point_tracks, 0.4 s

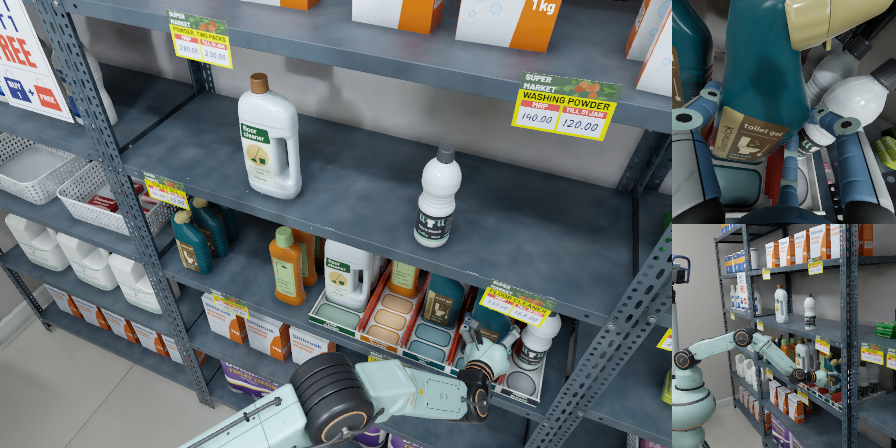R 378 250 1118, 53 -36 76, 83 38 -40, 74, tips 0 -77 146, 19 21 148, -18 23 148. Base. Camera 1071, 0 -72 -69
0: (483.4, 361.7, 1.026)
1: (479.5, 322.1, 1.137)
2: (518.8, 341.1, 1.099)
3: (0.000, -0.077, 0.146)
4: (0.019, 0.021, 0.148)
5: (-0.018, 0.023, 0.148)
base: (0.000, 0.000, 0.000)

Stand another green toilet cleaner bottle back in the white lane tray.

0: (483.2, 362.0, 1.028)
1: (482.0, 323.7, 1.136)
2: (515.1, 339.6, 1.105)
3: (0.000, -0.045, 0.150)
4: (0.014, -0.001, 0.142)
5: (-0.011, -0.001, 0.142)
